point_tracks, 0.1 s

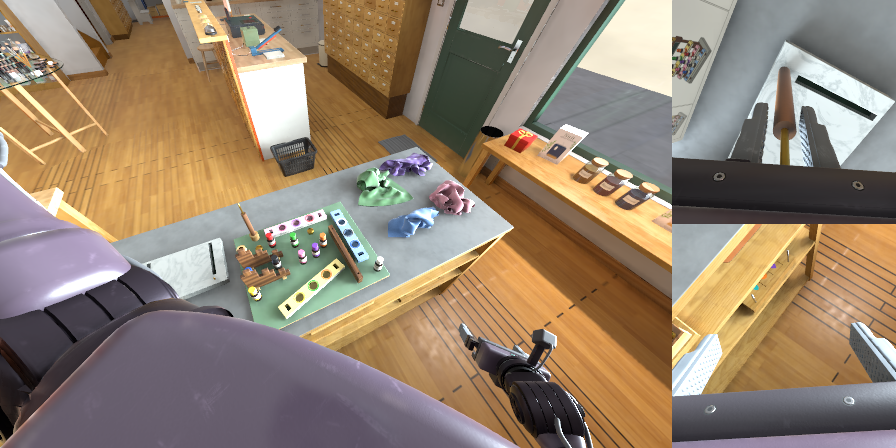R 369 280 539, 26 0 96, 91 32 -25, 110. L -637 184 633, 0 61 79, -73 -54 41, 26. Base. Camera 790, 0 -61 -79
0: (513.5, 371.0, 0.423)
1: (459.9, 327.5, 0.555)
2: (518.6, 351.9, 0.523)
10: (70.0, 269.1, 0.538)
11: (107.2, 282.7, 0.643)
12: (112.4, 293.5, 0.624)
base: (0.000, 0.000, 0.000)

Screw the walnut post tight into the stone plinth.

0: (513.4, 370.8, 0.423)
1: (459.8, 327.4, 0.556)
2: (518.5, 351.8, 0.523)
10: (70.3, 269.0, 0.538)
11: (103.7, 285.6, 0.638)
12: (116.4, 290.3, 0.629)
